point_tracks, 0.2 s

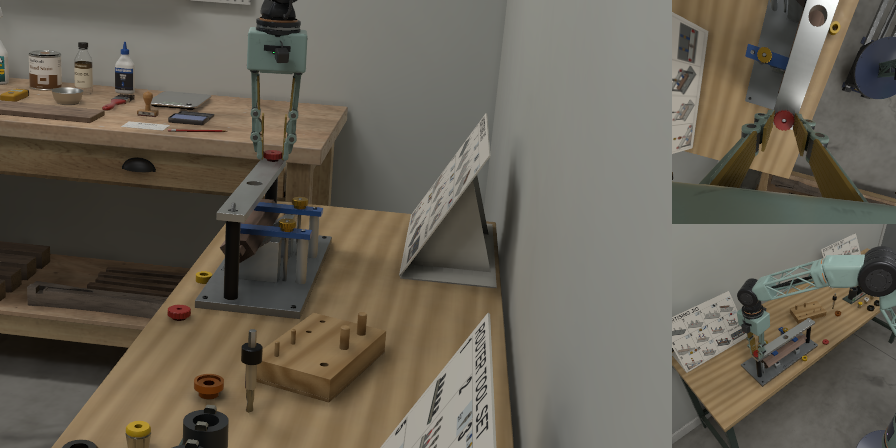R -131 -161 2117, -6 95 30, -100 -5 -6, 39. Camera 1558, 6 -95 -30
0: (274.6, 88.7, 2.080)
1: (286.3, 146.4, 2.118)
2: (258.1, 145.0, 2.115)

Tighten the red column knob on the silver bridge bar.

0: (274.4, 88.7, 2.080)
1: (283.7, 146.4, 2.117)
2: (259.9, 145.1, 2.115)
